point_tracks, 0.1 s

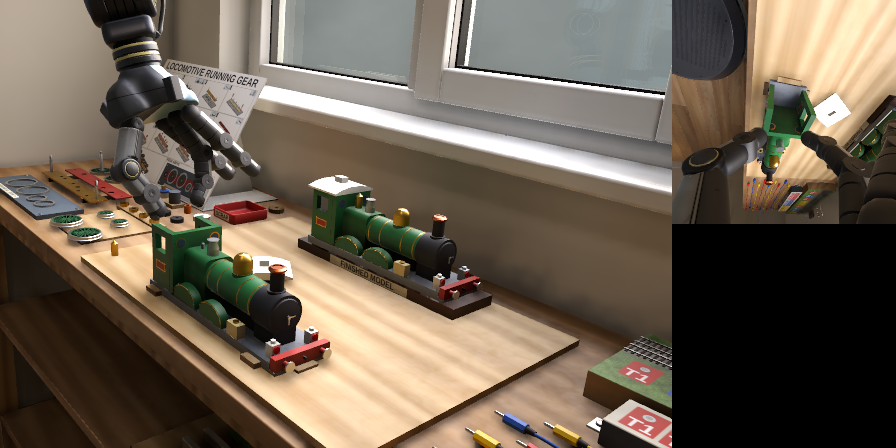R -218 -38 893, 24 96 14, 62 -26 74, 45, tips 0 -35 176, 30 124 157, 0 33 178, -30 121 160. Camera 397, 7 -95 -30
0: (150.9, 108.9, 0.875)
1: (155.7, 201.1, 0.869)
2: (193.7, 190.1, 0.917)
3: (0.000, -0.035, 0.176)
4: (0.030, 0.124, 0.157)
5: (0.000, 0.033, 0.178)
6: (-0.030, 0.121, 0.160)

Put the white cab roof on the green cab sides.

0: (174.9, 106.6, 0.880)
1: (175.2, 200.7, 0.871)
2: (215.8, 185.2, 0.942)
3: (0.000, -0.047, 0.176)
4: (0.030, 0.124, 0.158)
5: (0.000, 0.045, 0.178)
6: (-0.030, 0.124, 0.158)
